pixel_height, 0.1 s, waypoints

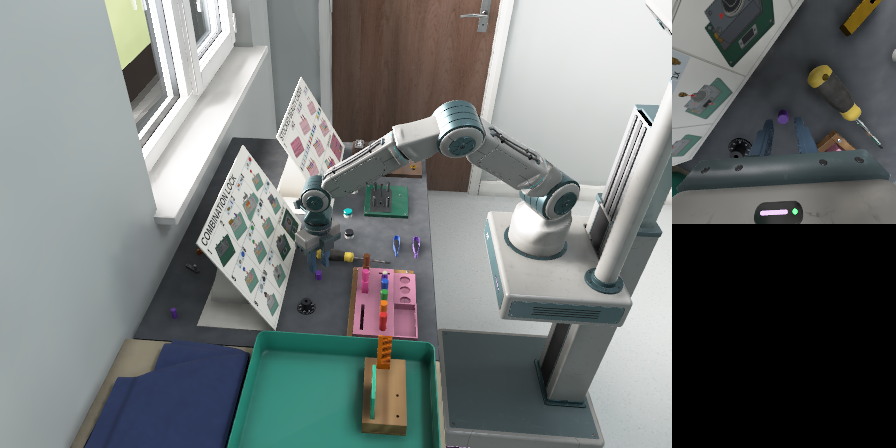R -47 957 1061, -1 100 0, 77 1 64, 30. Base. Camera 1005, 0 61 79, 100 0 0

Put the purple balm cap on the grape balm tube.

R318272019501500500500 B500500500
